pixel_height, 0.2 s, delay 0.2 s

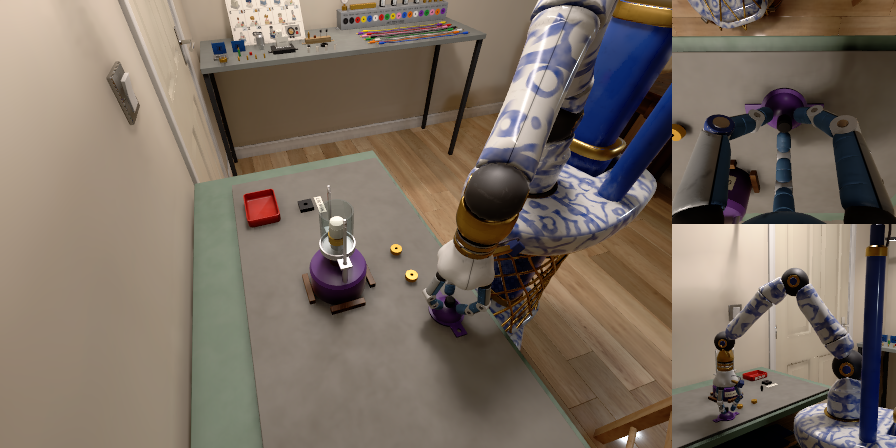R 198 518 325, -1 100 0, -23 -1 -97, 28, tips 0 -23 146, 19 11 146, -19 11 146. Base. Camera 567, -2 70 71, 100 2 0

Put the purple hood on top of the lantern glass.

R449299049500500500487t500506500i494497500m506497500 B500500500
